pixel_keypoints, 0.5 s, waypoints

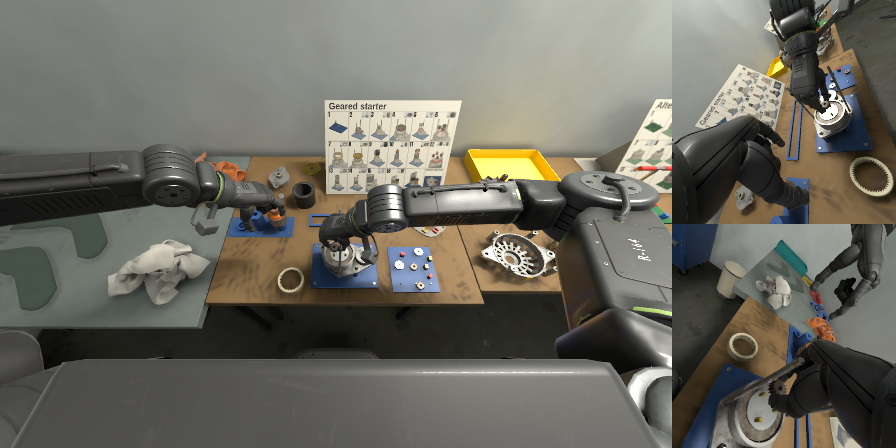R -5 56 549, 1 55 84, -95 -26 18, 8, tips 12 24 104, 13 53 105, 6 38 53, -8 34 48, -18 34 43. L -153 -9 497, 0 56 83, -82 47 -32, 41, tips 13 -3 105, 13 -76 105, 5 -37 62, -8 -34 56, -17 -33 50. Base. Head 0 56. Camera 625, 0 -56 -83

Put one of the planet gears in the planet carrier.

R496500535500540531494536528t502513496i502487496m500500500r500500500l500501499 L413435500419501502442484498t500501500i500500500m500500499r500500498l500500500 B500500500 E500499
